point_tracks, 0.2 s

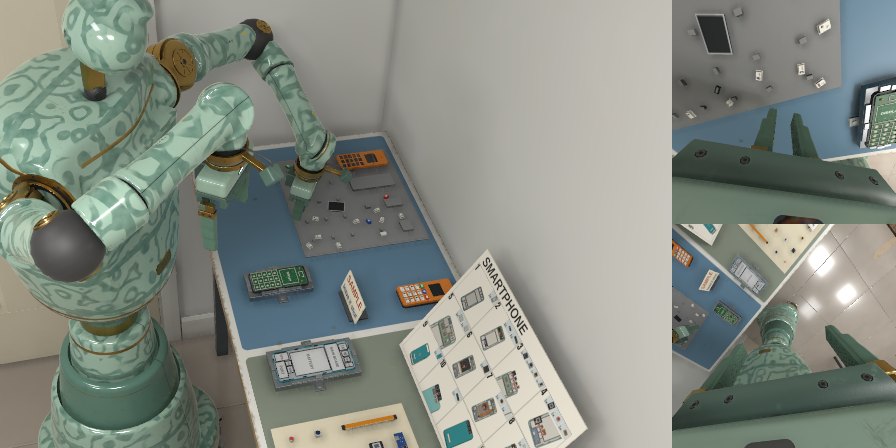R -173 -10 1374, -8 72 69, -31 64 -70, 110. L -87 -31 2049, -20 69 70, -25 65 -72, 21. Base. Camera 1465, 7 -72 -69
0: (224.5, 158.1, 1.292)
1: (241.3, 191.4, 1.420)
2: (208.3, 243.8, 1.329)
10: (307.2, 172.6, 1.965)
11: (295.5, 215.5, 2.034)
12: (300.4, 204.2, 2.063)
base: (0.000, 0.000, 0.000)

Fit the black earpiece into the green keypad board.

0: (224.5, 157.9, 1.292)
1: (241.3, 191.3, 1.420)
2: (208.2, 243.7, 1.329)
10: (313.7, 159.7, 2.002)
11: (299.6, 200.2, 2.075)
12: (307.0, 190.0, 2.103)
